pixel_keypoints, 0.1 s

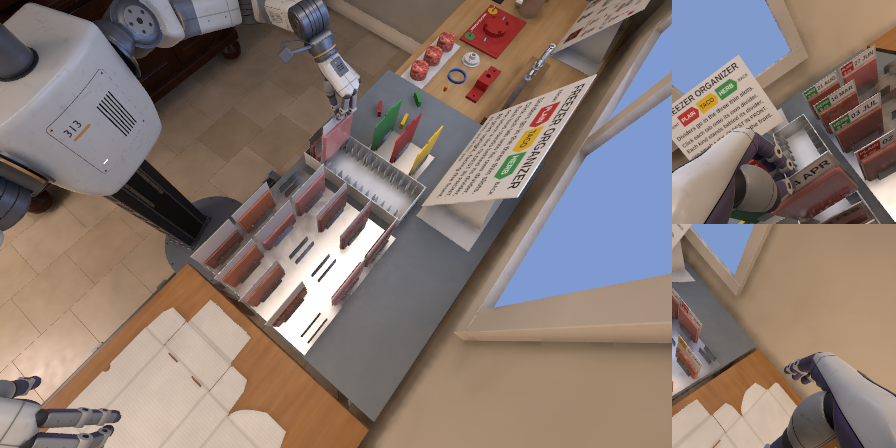R -334 223 385, -1 35 94, 93 35 -12, 96, tips 15 -12 123, 21 106 124, 4 106 125, -13 107 122, -28 104 102. L 8 -295 817, -2 46 89, -78 -57 28, 0, tips 16 -43 124, 24 -53 125, 6 -53 124, -10 -43 56, -22 -42 51. Base. Camera 906, 1 -35 -94

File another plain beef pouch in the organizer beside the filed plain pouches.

R133804500 L503272500499330500505336500t505459473i494523488m498519487r500500500l500500500 B500500500
